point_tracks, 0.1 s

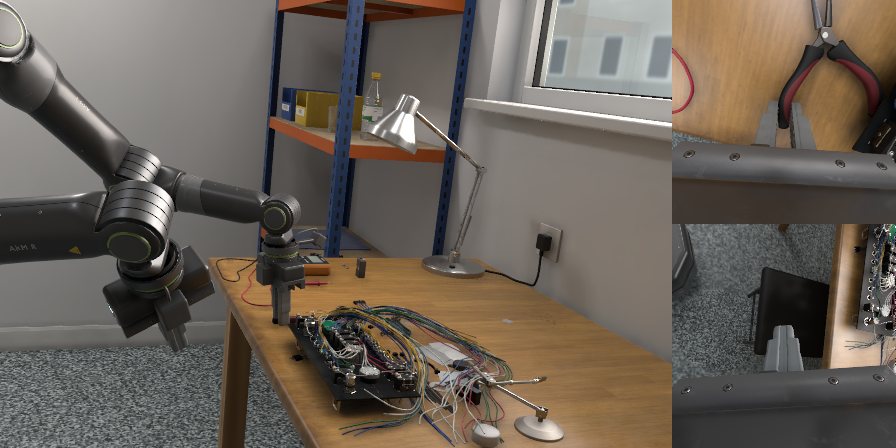R -197 141 858, 3 69 72, 82 -43 38, 0. L -107 181 1353, -1 96 27, 52 23 -82, 13. Camera 488, 10 -97 -21
0: (154.3, 275.8, 0.771)
1: (168.0, 341.6, 0.854)
2: (182.7, 333.7, 0.861)
10: (279.5, 257.6, 1.321)
11: (284.1, 319.1, 1.340)
12: (276.4, 313.4, 1.367)

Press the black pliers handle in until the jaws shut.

0: (154.5, 275.9, 0.771)
1: (168.3, 341.7, 0.854)
2: (183.0, 333.8, 0.862)
10: (275.8, 253.0, 1.346)
11: (278.7, 312.5, 1.369)
12: (274.4, 309.0, 1.386)
